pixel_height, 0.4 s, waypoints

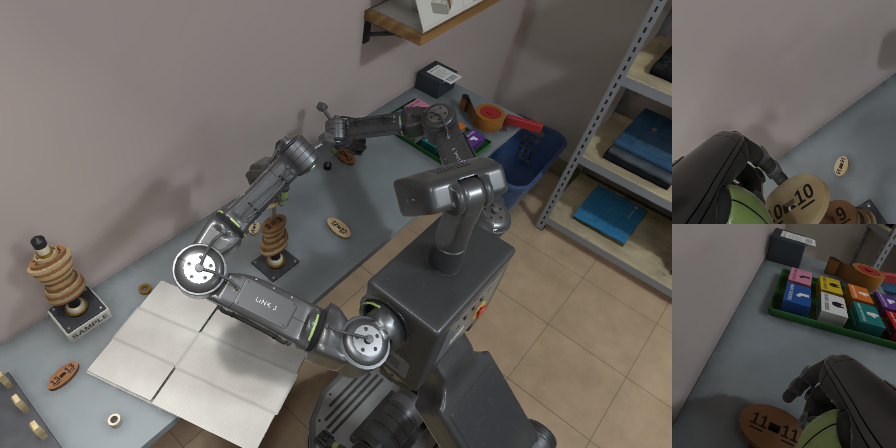R 92 1079 1295, -21 93 30, 82 0 58, 41, tips 15 8 124, 15 86 125, 6 43 74, -10 40 66, -21 39 60. L -99 857 856, 0 100 1, 73 0 -69, 30, tips 15 -16 124, 15 -76 126, 6 -45 63, -10 -43 56, -22 -42 51. Base. Camera 1123, 4 74 67, 100 -6 0

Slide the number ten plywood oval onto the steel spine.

R343149044500500500499t500501500i500500500m500500500r500500500l500500500 L271196257500500500485t501488499i501511498m500501501r500501500l500500500 B500500500
